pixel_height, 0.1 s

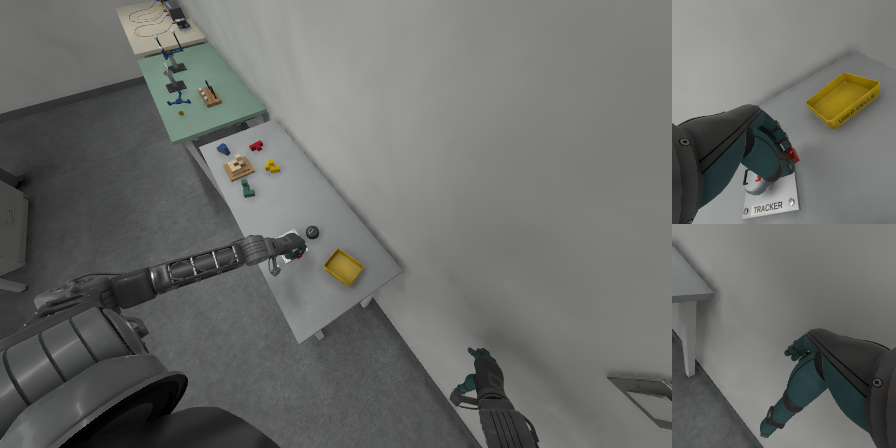R 366 753 -29, -1 100 0, 60 1 80, 96, tips 15 -12 123, 21 106 124, 4 106 125, -13 107 122. L -148 791 343, 4 100 3, -69 5 -72, 16, tips 15 -32 124, 23 -63 125, 5 -63 125, -10 -42 56. Base. Head 37 59. Camera 876, 0 86 52, 100 0 0

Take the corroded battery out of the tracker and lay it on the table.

R465369122500500500500 L300259056501495501486t503473489i499513496m500514494r500499499 B500500500
